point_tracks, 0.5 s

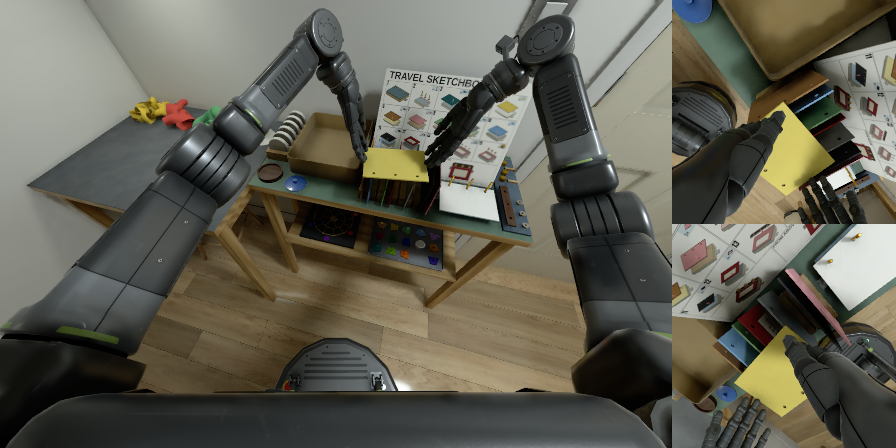R 196 -231 521, -95 7 30, 28 58 77, 28, tips 55 104 74, 27 141 100, 4 153 103, -17 145 97, -40 122 85. L 124 -237 529, 95 26 16, 28 -52 -81, 28, tips 56 -104 74, 26 -141 100, 4 -152 103, -18 -145 97, -40 -123 85. Base. Head 0 52. Camera 1353, 0 -58 -82
0: (478.1, 112.6, 0.485)
1: (419.2, 113.8, 0.503)
2: (419.1, 132.7, 0.540)
3: (0.055, 0.104, 0.074)
4: (0.027, 0.141, 0.100)
5: (0.004, 0.153, 0.103)
6: (-0.017, 0.145, 0.097)
7: (-0.040, 0.122, 0.085)
10: (339.3, 104.8, 0.510)
11: (392.4, 113.3, 0.510)
12: (382.8, 131.2, 0.549)
13: (0.056, -0.104, 0.074)
14: (0.026, -0.141, 0.100)
15: (0.004, -0.152, 0.103)
16: (-0.018, -0.145, 0.097)
17: (-0.040, -0.123, 0.085)
base: (0.000, 0.000, 0.000)
head: (-0.002, 0.899)

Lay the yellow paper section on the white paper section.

0: (472.9, 118.5, 0.497)
1: (415.9, 120.4, 0.516)
2: (415.4, 133.3, 0.542)
4: (0.026, 0.143, 0.097)
5: (0.004, 0.136, 0.117)
6: (-0.018, 0.145, 0.097)
10: (341.7, 110.2, 0.519)
11: (393.0, 119.3, 0.521)
12: (386.9, 131.5, 0.548)
14: (0.027, -0.144, 0.096)
15: (0.004, -0.135, 0.118)
